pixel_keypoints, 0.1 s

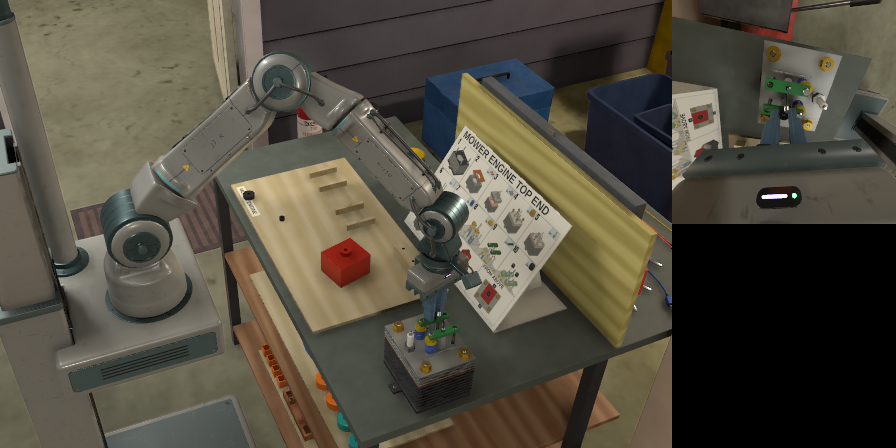R 182 163 1485, 0 78 62, -78 39 -49, 12. Base. Camera 1926, 0 -78 -62

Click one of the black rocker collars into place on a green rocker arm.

R601563505599631503592638506 B500500500
